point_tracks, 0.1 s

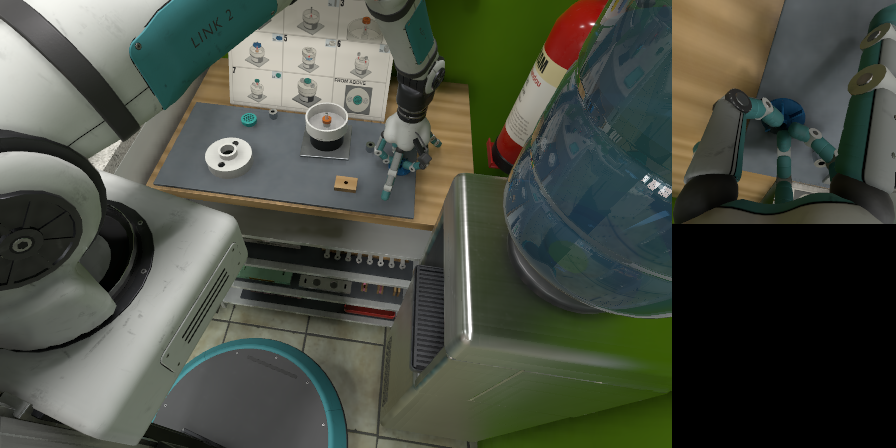R 153 -143 922, -1 56 83, -76 -55 35, 12, tips 0 -15 132, 110 -36 132, 8 11 132, -8 11 132, -108 -35 134. Base. Camera 704, 2 -55 -83
0: (407.6, 124.3, 0.822)
1: (404.6, 166.2, 0.916)
2: (393.6, 159.6, 0.927)
3: (0.000, -0.015, 0.132)
4: (0.110, -0.036, 0.132)
5: (0.008, 0.011, 0.132)
6: (-0.008, 0.011, 0.132)
7: (-0.108, -0.035, 0.134)
base: (0.000, 0.000, 0.000)

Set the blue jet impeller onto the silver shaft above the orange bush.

0: (407.6, 124.4, 0.822)
1: (402.5, 165.1, 0.918)
2: (395.7, 161.0, 0.925)
3: (0.000, -0.012, 0.130)
4: (0.107, -0.035, 0.134)
5: (0.007, 0.010, 0.131)
6: (-0.006, 0.008, 0.130)
7: (-0.107, -0.035, 0.135)
